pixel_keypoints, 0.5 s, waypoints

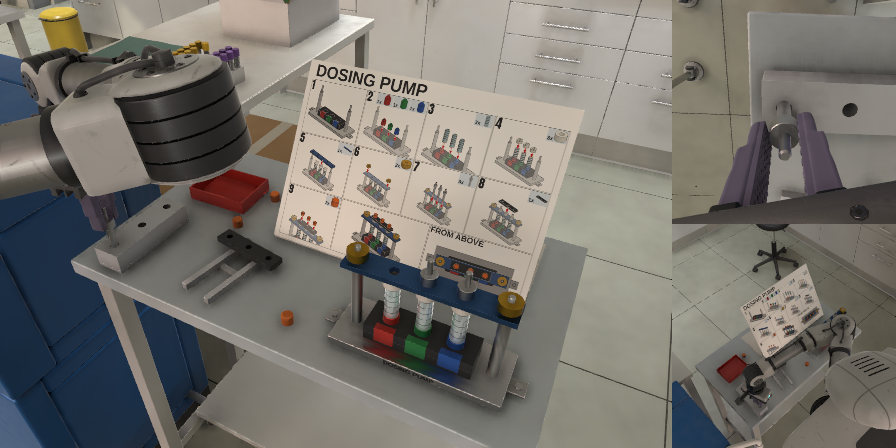R -358 -11 824, 1 80 61, 23 -59 77, 21. Base. Camera 579, -1 -79 -61

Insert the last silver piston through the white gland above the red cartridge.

R267331426283455436295436430 B500500500
